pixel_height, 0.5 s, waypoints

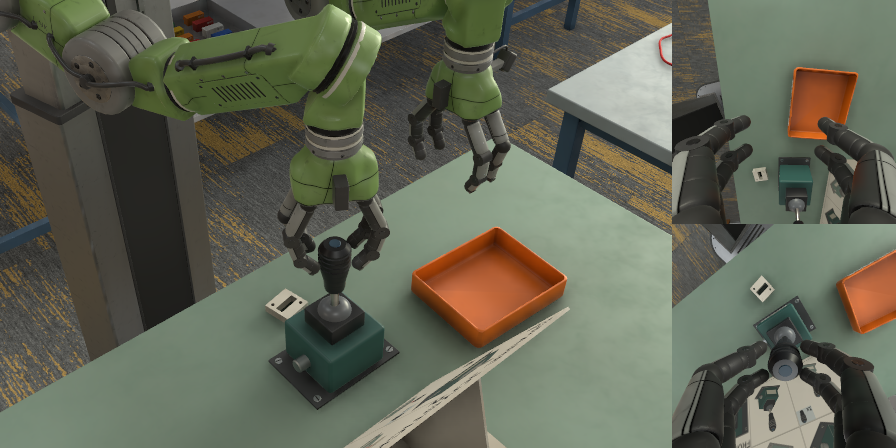R 0 638 690, 0 100 0, 99 0 16, 36, tips 18 -26 147, 18 26 147, -18 26 147, -18 -26 146. L 161 646 875, 0 100 0, 65 0 -76, 75, tips 18 45 147, 18 -45 147, -18 -45 147, -18 45 147. Base. Camera 827, 0 65 76, 100 0 0

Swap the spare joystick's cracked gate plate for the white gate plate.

R333249190500588499501t500499500i500500500m500501500r500500500 L454161181500500500501t500500500i500500500m500500500r500500500 B500500500
